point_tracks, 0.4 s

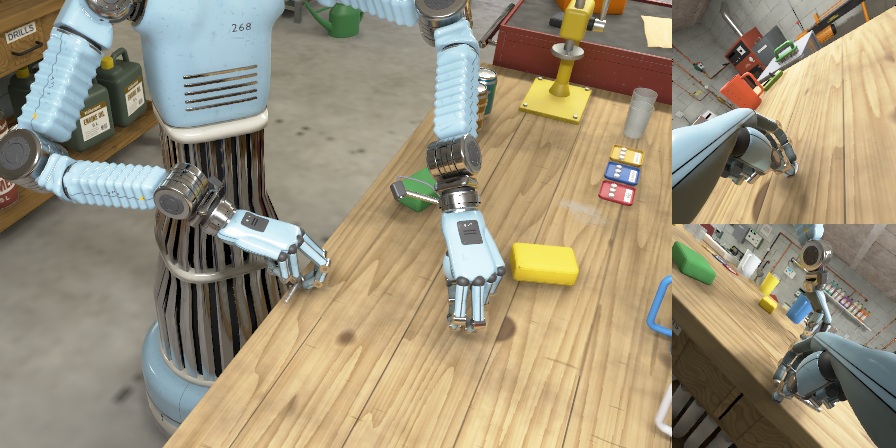R -67 92 1176, 11 81 58, 97 3 -22, 15, tips 16 76 127, 26 106 127, 7 108 127, -10 65 58, -22 63 51. L 190 140 1084, -6 76 65, -20 -64 74, 5, tips 16 -78 126, 26 -98 128, 6 -100 127, -9 -64 58, -22 -63 51. Camera 806, 4 -79 -61
0: (285.4, 219.6, 1.106)
1: (286.1, 276.3, 1.180)
2: (305.7, 277.3, 1.172)
3: (0.016, 0.076, 0.127)
4: (0.026, 0.106, 0.127)
5: (0.007, 0.108, 0.127)
6: (-0.010, 0.065, 0.058)
7: (-0.022, 0.063, 0.051)
10: (470.2, 256.6, 1.007)
11: (453.4, 306.5, 1.093)
12: (458.5, 318.2, 1.075)
13: (0.016, -0.078, 0.126)
14: (0.026, -0.098, 0.128)
15: (0.006, -0.100, 0.127)
16: (-0.009, -0.064, 0.058)
17: (-0.022, -0.063, 0.051)

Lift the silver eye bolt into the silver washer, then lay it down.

0: (297.9, 220.2, 1.102)
1: (290.5, 275.3, 1.176)
2: (304.7, 277.7, 1.172)
3: (0.016, 0.081, 0.125)
4: (0.025, 0.101, 0.127)
5: (0.007, 0.103, 0.126)
7: (-0.021, 0.063, 0.050)
10: (470.1, 256.7, 1.007)
11: (453.7, 307.7, 1.092)
12: (457.9, 317.1, 1.077)
13: (0.017, -0.083, 0.125)
14: (0.025, -0.093, 0.126)
15: (0.007, -0.099, 0.127)
16: (-0.010, -0.063, 0.059)
17: (-0.022, -0.063, 0.050)
